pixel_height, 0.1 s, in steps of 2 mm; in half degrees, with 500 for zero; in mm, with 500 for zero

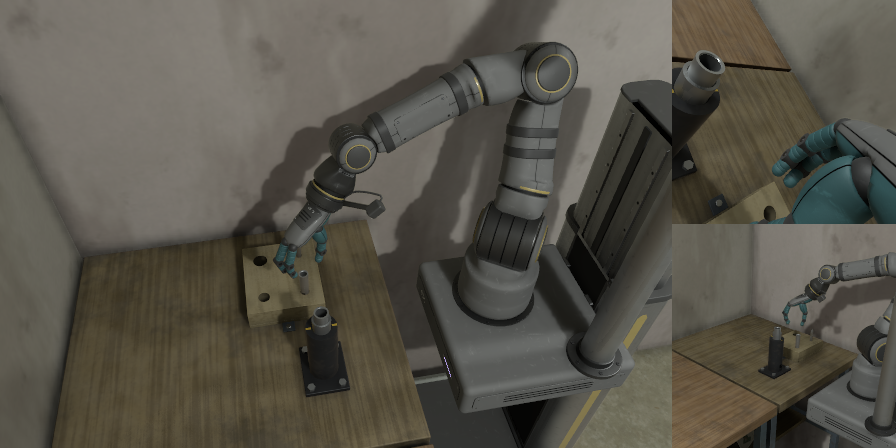R -63 746 636, 0 100 -1, -83 0 -56, 40, tips 12 13 105, 18 65 106, 4 66 106. Camera 1724, -1 71 70, 100 1 0

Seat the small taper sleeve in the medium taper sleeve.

R302264475500515501500t500499500i500500500m500500500
